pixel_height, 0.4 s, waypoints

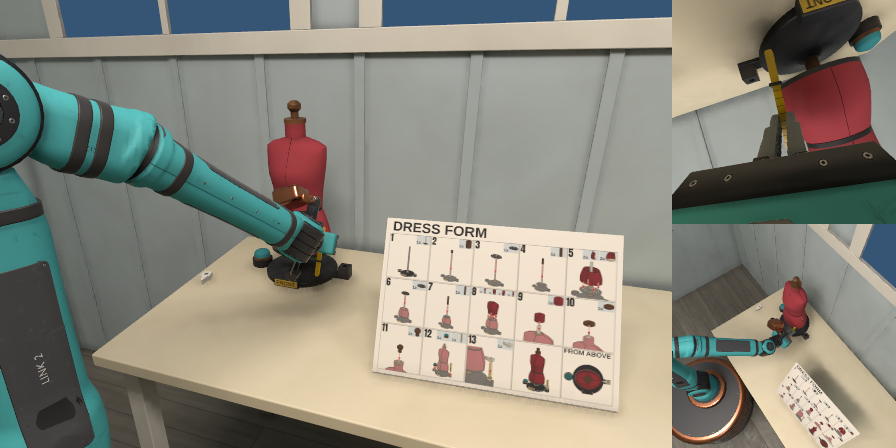R -47 447 997, 15 45 88, -97 -12 23, 9. Base. Camera 582, -1 37 93, 100 2 0

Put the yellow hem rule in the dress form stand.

R342229143513514483491 B500500500
